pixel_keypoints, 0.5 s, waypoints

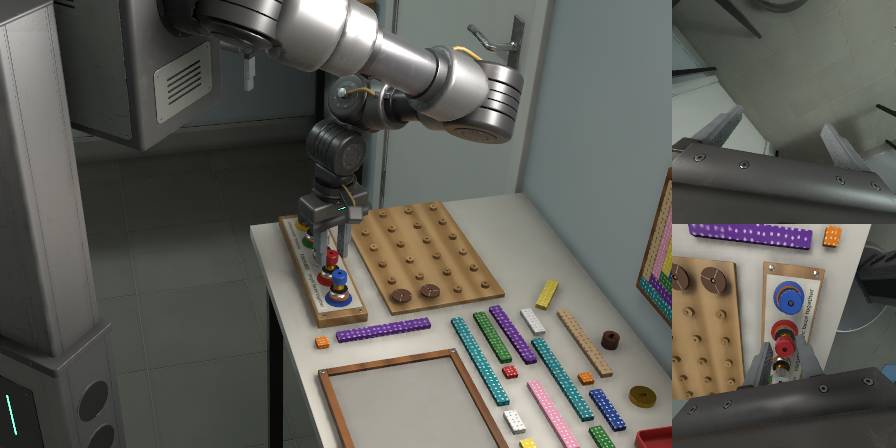R -7 50 1573, -4 82 57, -83 29 -48, 33. L -231 -302 1904, -4 82 57, -88 -30 37, 110. Camera 1010, 3 -82 -57

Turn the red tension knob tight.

R497454500492529505498557494 L386198500362269500414291500
